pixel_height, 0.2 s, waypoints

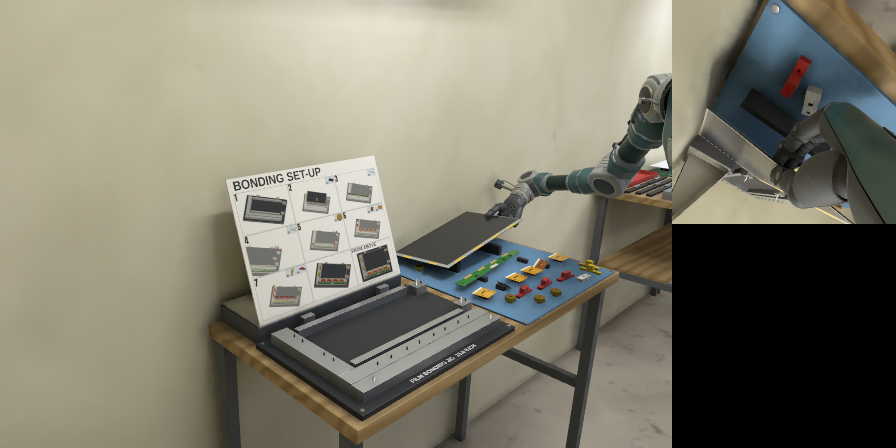R 467 474 1599, -74 -16 -65, -12 99 -10, 0, tips 15 44 123, 21 56 123, 6 56 124, -10 43 56, -22 42 51. Base. Camera 565, 0 30 95, 100 -1 0

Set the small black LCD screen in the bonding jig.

R488212102492500508500t507542470i499485493m498476485r500500500l500500500
